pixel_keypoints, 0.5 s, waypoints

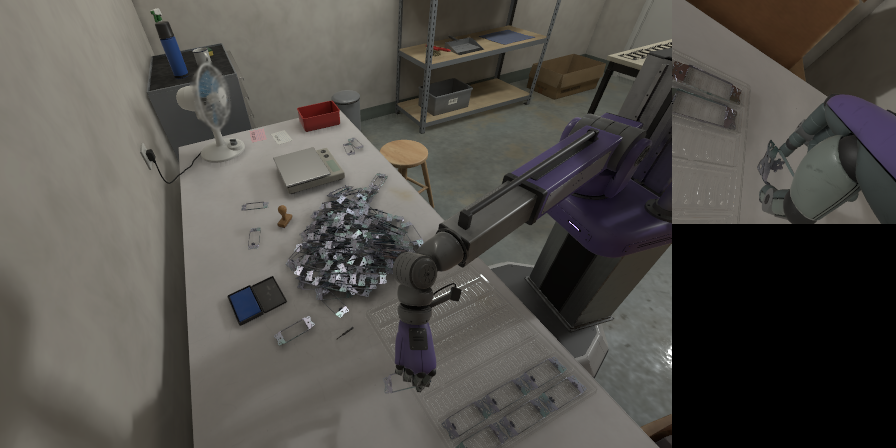R 171 315 711, 2 76 65, -1 65 -76, 15, tips 15 22 122, 14 72 123, 7 33 78, -9 30 70, -18 31 63. Base. Camera 819, -9 -73 -68

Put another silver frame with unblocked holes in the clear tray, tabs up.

R642686530622726512628738530t501506498i501492499m500500499r500500498l501500501 B500500500
